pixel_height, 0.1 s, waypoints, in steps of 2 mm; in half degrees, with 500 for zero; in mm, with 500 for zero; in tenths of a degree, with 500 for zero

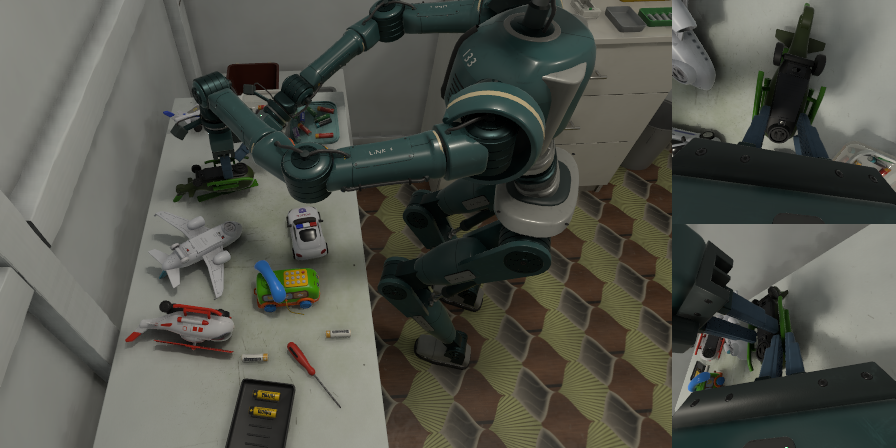R -233 788 831, -68 50 -53, -28 49 82, 6. L -255 780 784, -3 100 -3, -26 2 97, 39. Base. Camera 1614, 0 79 62, 100 0 0

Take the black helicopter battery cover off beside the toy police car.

R238154413500500500494 L226165417500501500500 B500500500
